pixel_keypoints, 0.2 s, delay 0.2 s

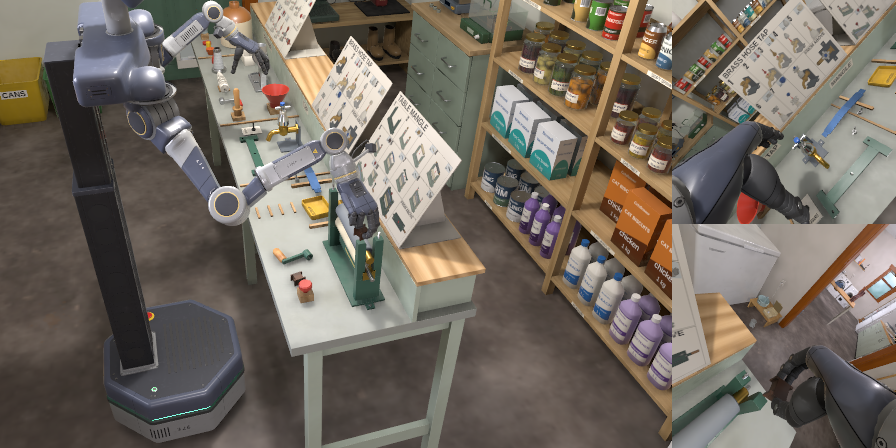R 69 12 1589, -3 79 61, 60 50 -62, 24, tips 15 28 124, 23 68 125, 6 67 125, -10 42 56, -22 42 51. L -312 -552 2228, -2 79 61, -100 0 -3, 96, tips 15 12 123, 21 -106 124, 4 -106 125, -13 -107 122, -28 -104 102. Base. Camera 1243, 2 -79 -61

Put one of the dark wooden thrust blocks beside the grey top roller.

R536450518531501515535511519t501514496i499493498m500493497r500500500l501500501 L411222500 B500500500
